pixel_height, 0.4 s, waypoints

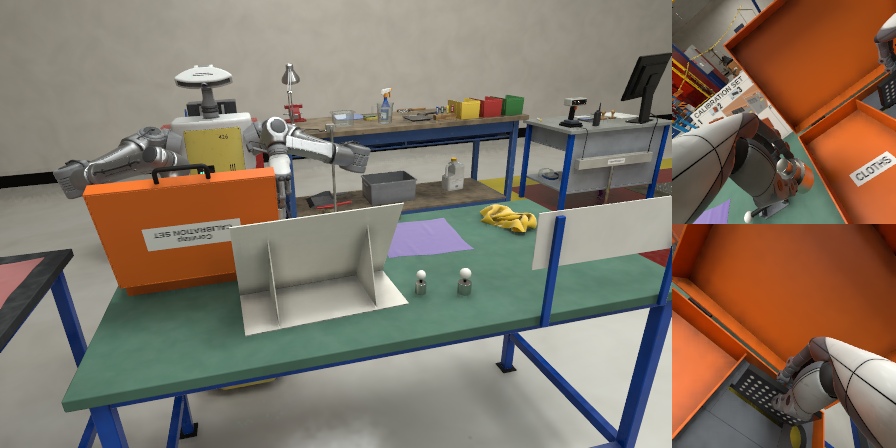R -481 517 1168, -11 99 -2, 22 1 -98, 6, tips 16 38 135, 26 60 136, 6 61 136, -11 43 71. L -202 450 1308, 0 100 0, -21 0 98, 23, tips 15 -29 134, 27 -69 136, 6 -67 135, -11 -46 60. Base. Camera 630, -2 38 93, 100 5 0

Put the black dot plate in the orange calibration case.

R180247099500501500494t502509498i499496499m500495498r500499500 L278201180500500500485t499480494i497514496m500506497r500501501 B500500500
